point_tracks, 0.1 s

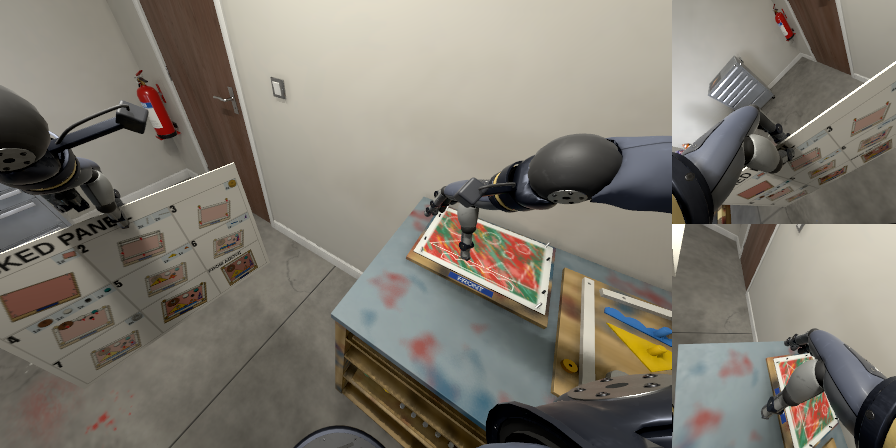R 214 13 470, 0 72 70, -25 -67 69, 96, tips 15 -12 123, 21 106 124, 4 106 125, -13 107 122, -28 104 102. L -355 -10 400, -2 69 72, 68 54 -50, 0, tips 16 -37 124, 25 -50 126, 8 -49 123, -11 -43 56, -22 -42 51. Base. Head -15 44. Camera 1496, 0 -72 -70
0: (469.8, 176.7, 0.386)
1: (464.6, 252.5, 0.429)
2: (430.1, 210.4, 0.510)
3: (0.015, -0.012, 0.123)
4: (0.021, 0.106, 0.124)
5: (0.004, 0.106, 0.125)
6: (-0.013, 0.107, 0.122)
7: (-0.028, 0.104, 0.102)
10: (60.7, 150.5, 0.313)
11: (119.9, 220.1, 0.395)
12: (117.0, 213.6, 0.405)
13: (0.016, -0.037, 0.124)
14: (0.025, -0.050, 0.126)
15: (0.008, -0.049, 0.123)
16: (-0.011, -0.043, 0.056)
17: (-0.022, -0.042, 0.051)
base: (0.000, 0.000, 0.000)
head: (-0.255, 0.773)

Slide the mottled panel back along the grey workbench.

0: (471.4, 177.1, 0.386)
1: (465.8, 252.9, 0.429)
2: (431.1, 210.7, 0.510)
10: (63.0, 149.4, 0.313)
11: (121.5, 219.2, 0.395)
12: (118.6, 212.7, 0.405)
13: (0.018, -0.056, 0.116)
14: (0.022, -0.045, 0.124)
15: (0.006, -0.041, 0.119)
17: (-0.021, -0.041, 0.051)
base: (0.000, 0.000, 0.002)
